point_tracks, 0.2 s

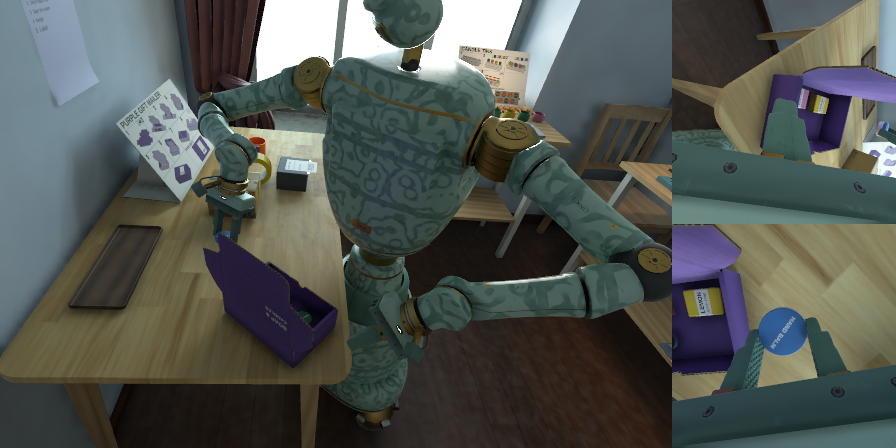R -273 27 930, -24 88 41, -84 -40 36, 42. L 37 231 738, -79 45 41, -52 -85 -6, 0. Base. Camera 1516, 11 -78 -61
0: (230.6, 189.5, 0.881)
1: (233.9, 239.3, 0.918)
2: (215.4, 229.0, 0.941)
10: (407.1, 319.5, 0.689)
11: (351.1, 336.6, 0.737)
12: (356.4, 345.1, 0.739)
base: (0.000, 0.000, 0.000)

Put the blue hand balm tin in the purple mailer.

0: (249.3, 200.5, 0.871)
1: (249.6, 249.4, 0.910)
2: (234.1, 240.0, 0.930)
10: (407.0, 319.7, 0.689)
11: (351.0, 336.7, 0.737)
12: (356.3, 345.2, 0.739)
